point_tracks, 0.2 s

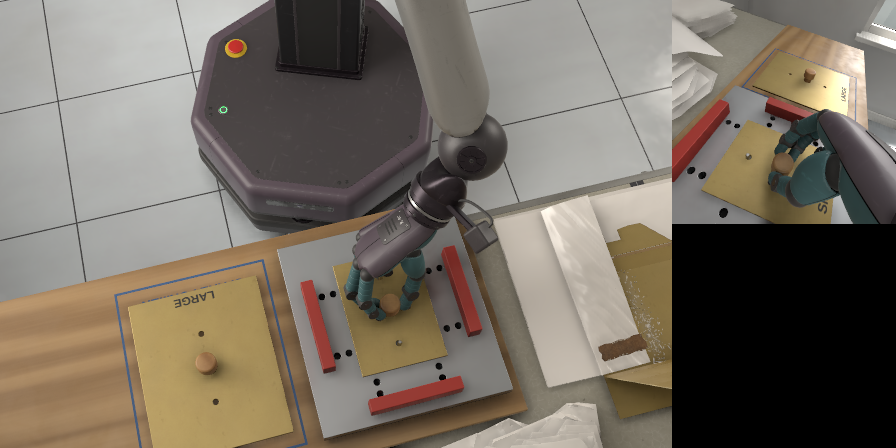R 72 99 1085, 13 71 69, -96 26 -9, 18, tips 16 34 124, 23 67 124, 4 68 123, -10 40 66, -22 39 60. Camera 1094, 0 -39 -92
0: (383.9, 235.3, 1.002)
1: (407.1, 298.5, 1.087)
2: (377.6, 306.6, 1.083)
3: (0.016, 0.034, 0.124)
4: (0.023, 0.067, 0.124)
5: (0.004, 0.068, 0.123)
6: (-0.010, 0.040, 0.066)
7: (-0.022, 0.039, 0.060)

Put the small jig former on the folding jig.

0: (383.7, 234.6, 1.000)
1: (408.4, 297.6, 1.085)
2: (376.0, 306.5, 1.081)
3: (0.016, 0.031, 0.124)
4: (0.023, 0.070, 0.124)
5: (0.004, 0.071, 0.123)
7: (-0.021, 0.039, 0.059)
